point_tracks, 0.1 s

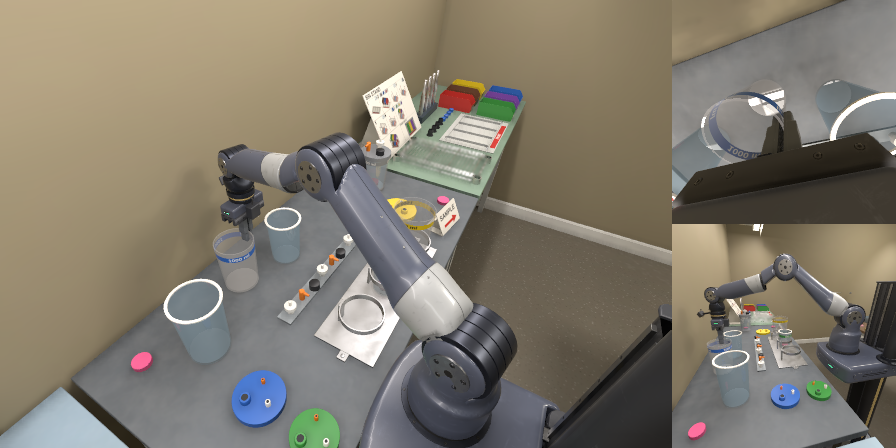R -244 30 980, -4 80 60, 50 -51 70, 4. Base. Camera 1636, 2 -78 -63
0: (240.8, 197.1, 0.908)
1: (243.2, 236.2, 0.971)
2: (249.1, 231.6, 0.988)
base: (0.000, 0.000, 0.000)

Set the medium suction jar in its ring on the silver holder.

0: (247.5, 188.6, 0.877)
1: (249.8, 229.1, 0.942)
2: (254.8, 225.2, 0.957)
